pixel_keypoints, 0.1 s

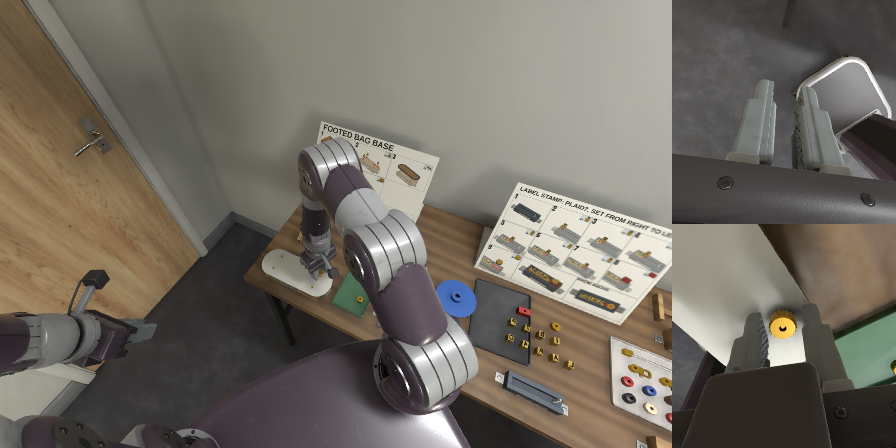R -50 146 919, 0 61 79, 76 -51 39, 29. L -377 204 582, 13 25 96, 94 27 -20, 18. Base. Head -23 53. Camera 881, 0 -60 -80

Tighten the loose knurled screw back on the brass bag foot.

R481539499480579495486560504 L250664500315660500299650500 B500500500
